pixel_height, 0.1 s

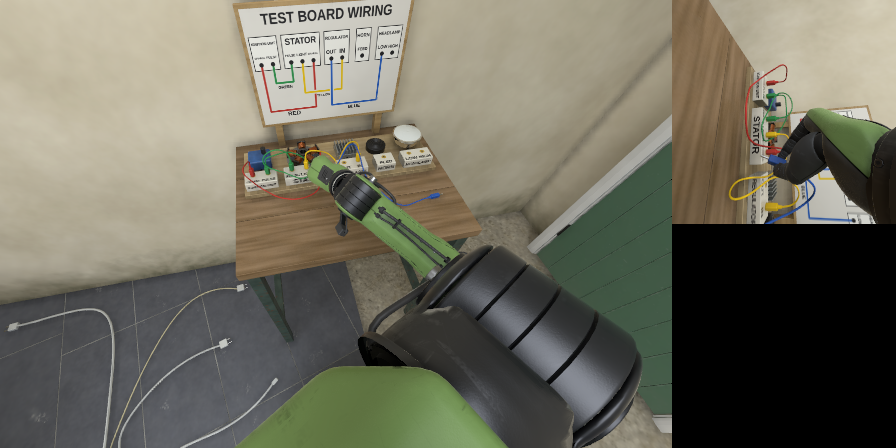R -13 502 516, 22 66 72, -87 -20 45, 2, tips 15 34 125, 16 57 126, 7 44 64, -10 43 57. Base. Camera 613, 0 81 58, 100 0 0

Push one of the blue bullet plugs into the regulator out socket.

R338170110513488481498t501508498i501492497r500500500 B500500500
